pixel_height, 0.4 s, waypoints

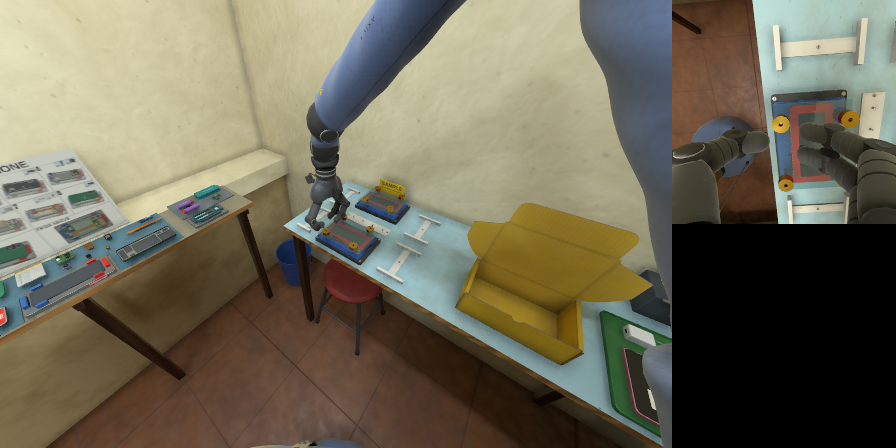R -29 487 584, 1 100 0, 71 0 70, 32, tips 0 -28 158, 15 26 160, -15 26 160. Base. Camera 580, 0 64 76, 100 0 0

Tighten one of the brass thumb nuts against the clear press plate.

R325226075500454501500t500500500i500500500m500500500 B500500500
